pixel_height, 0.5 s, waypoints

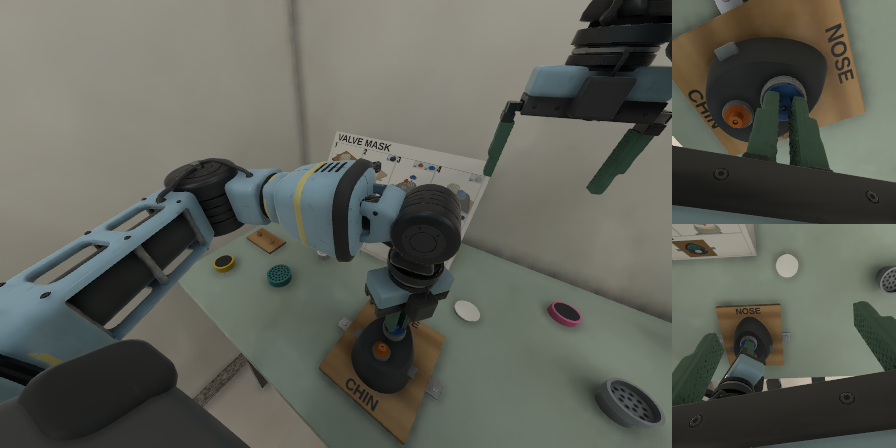R 280 128 286, 0 100 0, 89 -1 -45, 110. L 102 359 206, 0 100 1, 96 0 28, 11. Base. Camera 444, 0 60 80, 100 0 0

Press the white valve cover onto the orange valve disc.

R539173315500500501500 L395320085499500500544 B500500500
